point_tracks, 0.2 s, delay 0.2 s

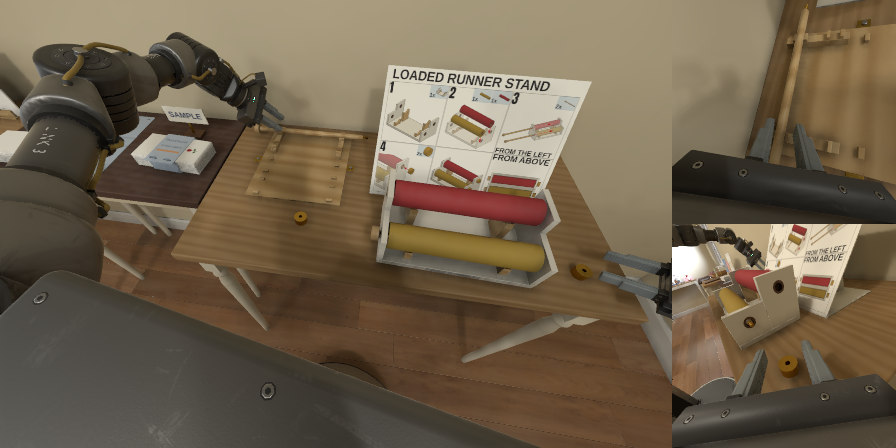R 550 86 522, -74 -32 59, 63 -63 45, 48. L -175 -310 795, 59 22 78, -13 97 -18, 27. Base. Camera 525, 0 -59 -81
0: (704.5, 294.7, 0.451)
1: (607.2, 278.4, 0.507)
2: (612.4, 254.3, 0.538)
10: (243.5, 97.7, 0.702)
11: (276.2, 128.3, 0.790)
12: (278.8, 114.2, 0.799)
base: (0.000, 0.000, 0.000)

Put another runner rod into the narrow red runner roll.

0: (704.4, 294.6, 0.452)
1: (607.2, 278.4, 0.507)
2: (612.3, 254.3, 0.538)
10: (253.9, 104.7, 0.726)
11: (284.5, 133.7, 0.814)
12: (287.0, 120.1, 0.823)
